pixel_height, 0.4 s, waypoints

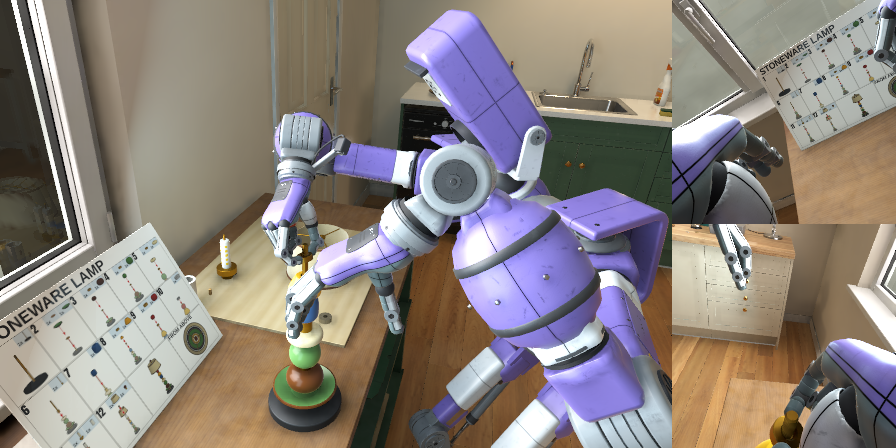R -38 406 691, 33 92 -22, -56 0 -83, 11, tips 17 28 107, 18 65 108, 6 45 64, -10 42 57. L 23 360 475, 0 100 0, 100 0 -9, 96, tips 15 12 123, 21 -106 124, 4 -106 125, -13 -107 122. Base. Camera 722, 1 44 90, 100 -3 0

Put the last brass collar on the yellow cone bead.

R305276286499500498489t500503498i501495498m500500500r500499501 L346320362
